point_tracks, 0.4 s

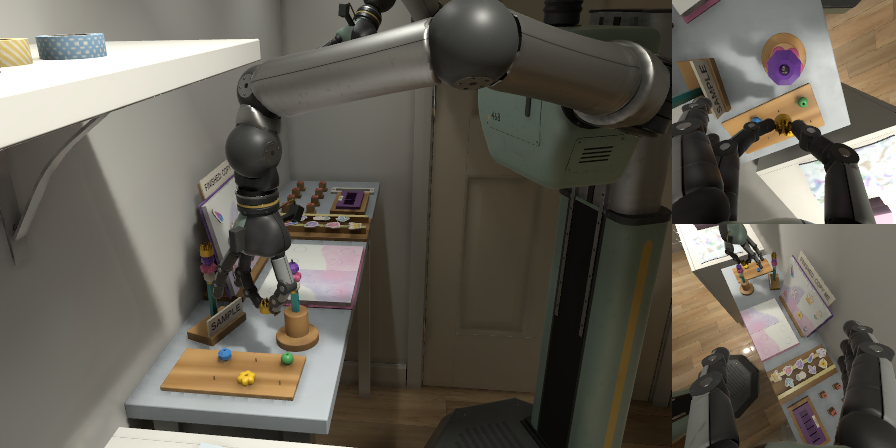R 4 -304 1163, -40 89 -22, -85 -27 45, 126, tips 0 -75 145, 23 74 147, 0 74 147, -23 74 147. L -106 117 828, 3 93 36, 79 20 -58, 17, tips 0 17 145, 23 -85 142, 0 -18 147, -23 -85 142. Camera 519, -2 -93 -37
0: (358.9, 34.7, 1.189)
1: (366.7, 85.8, 1.130)
2: (308.3, 75.2, 1.196)
3: (0.000, -0.075, 0.145)
4: (0.023, 0.074, 0.147)
5: (0.000, 0.074, 0.147)
6: (-0.023, 0.074, 0.147)
10: (259.2, 226.1, 0.785)
11: (274.2, 303.3, 0.817)
12: (256.7, 296.5, 0.839)
13: (0.000, 0.017, 0.145)
14: (0.023, -0.085, 0.142)
15: (0.000, -0.018, 0.147)
16: (-0.023, -0.085, 0.142)

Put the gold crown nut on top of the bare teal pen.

0: (358.8, 34.6, 1.189)
1: (366.7, 85.8, 1.129)
2: (308.2, 75.1, 1.195)
10: (269.2, 188.4, 0.787)
11: (282.6, 263.7, 0.830)
12: (268.0, 264.0, 0.831)
13: (0.000, 0.010, 0.143)
14: (0.023, -0.083, 0.143)
15: (0.000, -0.007, 0.143)
16: (-0.023, -0.083, 0.142)
